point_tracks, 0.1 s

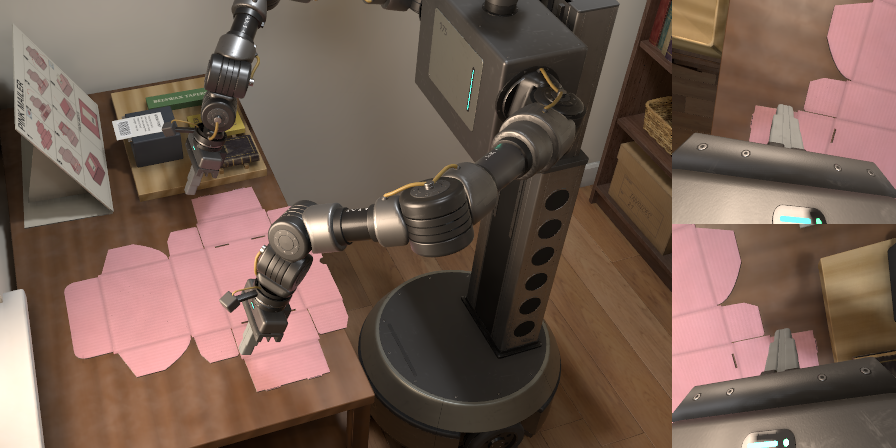R -316 -78 1882, -37 76 54, -33 -65 68, 0. L -162 223 1566, -37 75 54, -33 -65 68, 0. Base. Camera 2096, 2 -73 -69
0: (205.8, 142.8, 1.817)
1: (190.9, 190.0, 1.875)
2: (189.0, 184.3, 1.889)
10: (267.1, 299.2, 1.500)
11: (244.3, 341.9, 1.572)
12: (247.2, 350.2, 1.559)
base: (0.000, 0.000, 0.000)

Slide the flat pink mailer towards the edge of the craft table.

0: (203.1, 163.3, 1.851)
1: (188.5, 209.1, 1.909)
2: (186.5, 203.3, 1.922)
10: (262.2, 320.8, 1.534)
11: (240.0, 361.7, 1.606)
12: (242.7, 369.9, 1.593)
